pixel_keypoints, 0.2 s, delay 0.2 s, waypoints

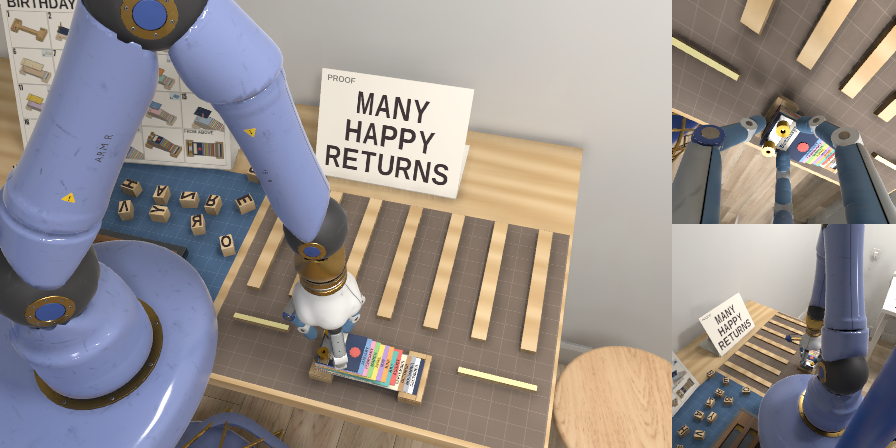R -5 160 947, 7 63 78, 96 17 -23, 45, tips 0 -32 147, 22 12 148, -30 16 148. Base. Camera 896, -7 -62 -78

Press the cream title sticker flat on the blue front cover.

R490597497479659496512670500t500501500i493497498m503499500 B500500500
